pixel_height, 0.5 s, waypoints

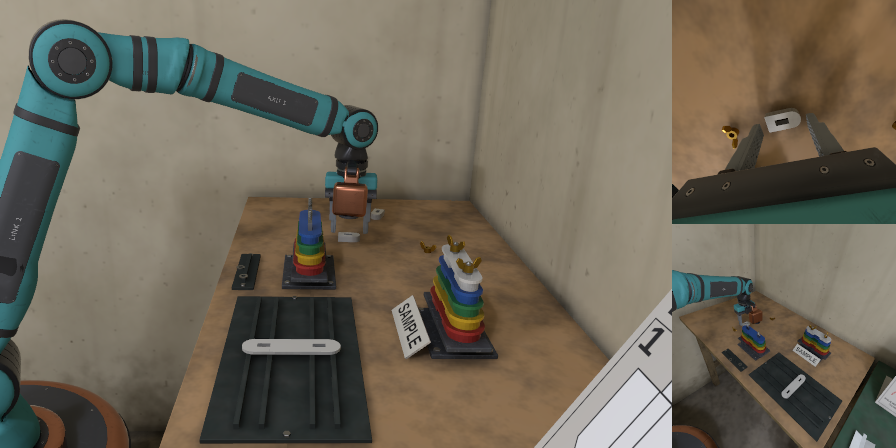R 44 433 1225, 0 100 -1, 100 0 -3, 61. Camera 465, 1 33 94, 100 -3 0

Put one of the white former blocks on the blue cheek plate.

R348233015
